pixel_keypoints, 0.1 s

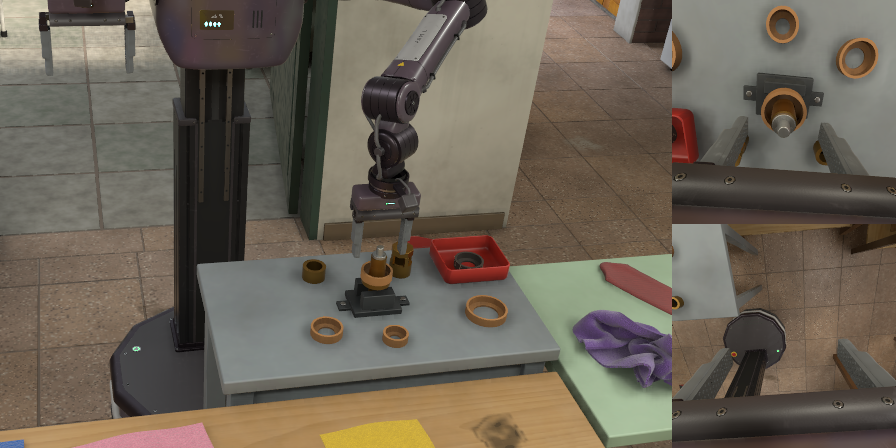R -384 -247 1554, -8 84 54, -96 7 -26, 110. L 76 42 1761, -9 84 53, -97 6 -25, 73. Base. Camera 1094, 8 -84 -53

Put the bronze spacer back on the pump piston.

R251152501297259501212263501 L546423494515514495561508494 B500500500
